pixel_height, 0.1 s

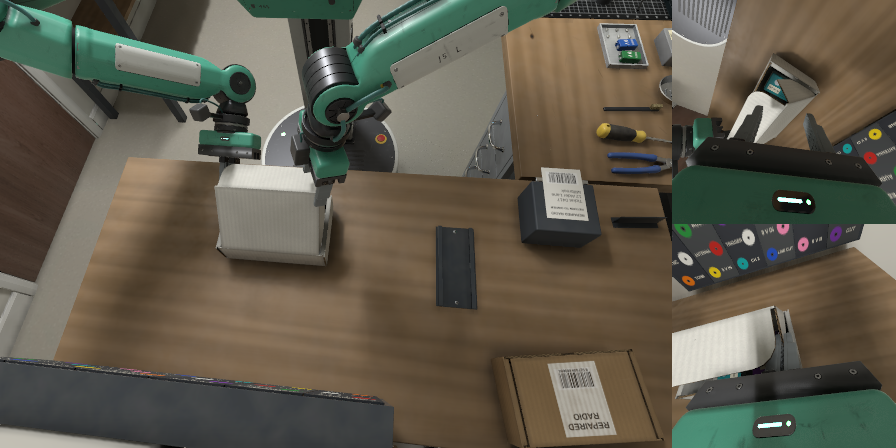R -250 647 344, -11 50 -86, -99 5 16, 2. L -66 559 316, -22 97 -10, 29 -3 -96, 61. Base. Camera 752, -5 92 39, 100 5 0

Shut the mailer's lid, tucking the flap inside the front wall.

R227193104500500500498 L300181189509515491500 B500500500
